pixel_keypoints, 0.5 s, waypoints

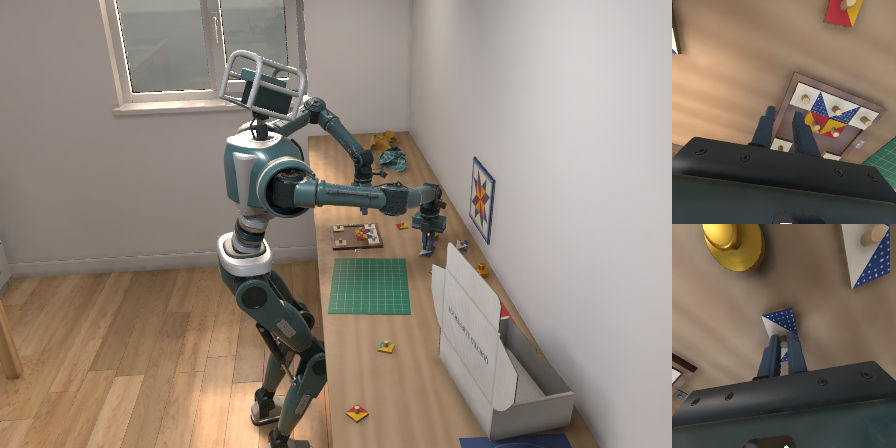R 327 81 2107, 3 90 44, 90 17 -40, 10. L 107 -54 2290, 3 90 43, 20 42 -89, 25. Base. Camera 1026, -3 -90 -44

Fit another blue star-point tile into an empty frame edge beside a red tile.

R585467498581512498586513499 L531416557534459556530453555 B500500500
